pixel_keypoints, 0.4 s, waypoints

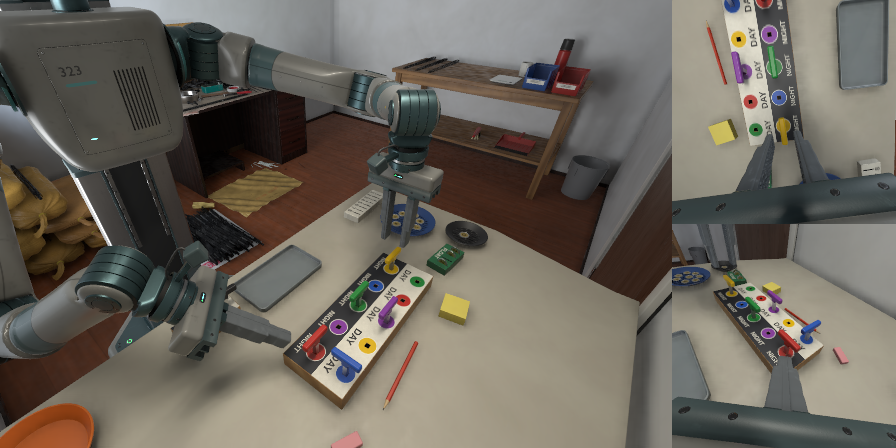R -91 191 553, 76 46 46, 13 59 -80, 0. L 125 25 696, -1 81 59, -79 -37 49, 33. Camera 1343, 1 -80 -59

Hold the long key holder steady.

R383635508447661511448680504 L565449507547515507569530507
